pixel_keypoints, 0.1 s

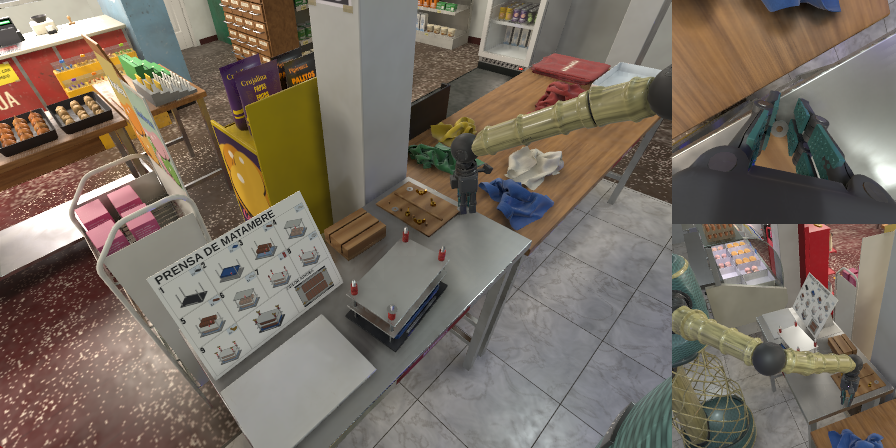R 445 -62 1238, 25 72 65, -7 68 -73, 21. Base. Camera 1722, -8 -72 -69

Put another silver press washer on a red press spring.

R628425493629463491630472496 B500500500
